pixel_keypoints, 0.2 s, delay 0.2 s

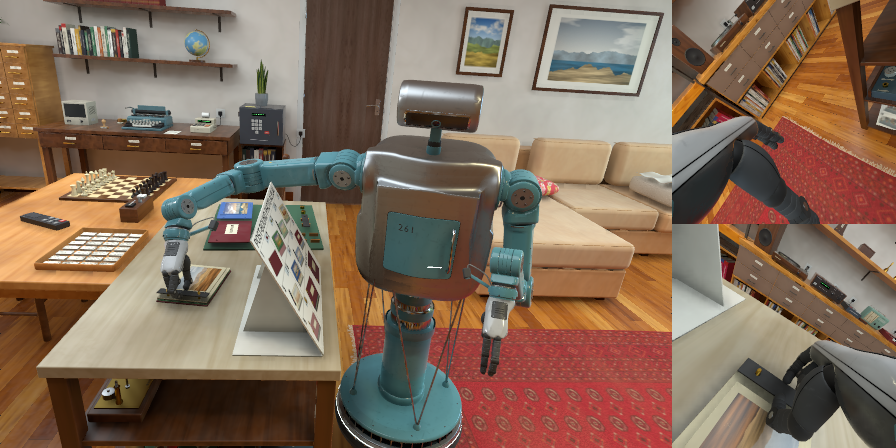R -386 179 1066, 9 93 34, -11 35 -93, 9, tips 17 30 107, 18 63 108, 6 44 64. L 361 307 1020, -2 86 50, 26 -48 84, 96, tips 15 12 123, 21 -106 124, 4 -106 125. Base. Camera 1388, 6 -93 -36

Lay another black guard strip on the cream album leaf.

R337542502350603498346609506t500502498i501495498m500500500 B500500500
